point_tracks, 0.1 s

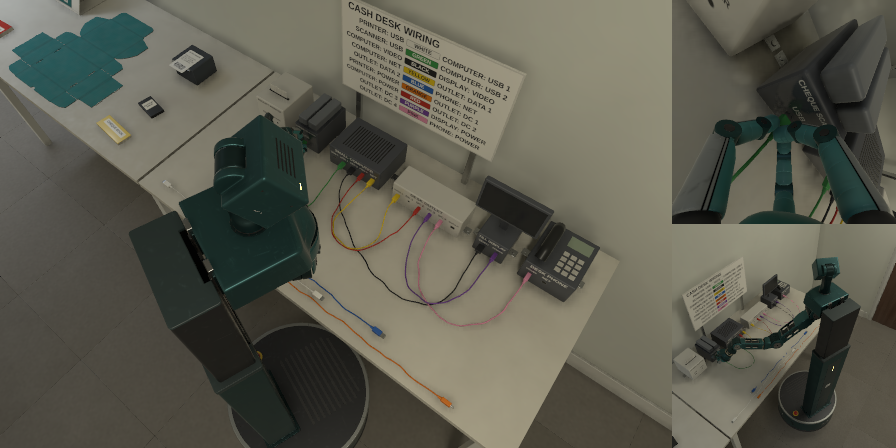R -120 -281 1639, 49 -11 86, 87 6 -49, 7, tips 0 -15 151, -4 -2 140, -14 8 151. Base. Camera 1292, -3 -53 -85
0: (279.5, 139.8, 1.535)
1: (296.9, 141.3, 1.645)
2: (303.4, 141.2, 1.632)
3: (0.000, -0.015, 0.151)
4: (-0.004, -0.002, 0.140)
5: (-0.014, 0.008, 0.151)
base: (0.000, 0.000, 0.000)

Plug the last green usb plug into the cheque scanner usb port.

0: (280.0, 139.5, 1.537)
1: (296.3, 141.1, 1.650)
2: (305.1, 140.8, 1.632)
3: (0.000, 0.011, 0.134)
4: (-0.014, -0.008, 0.132)
5: (0.018, -0.012, 0.125)
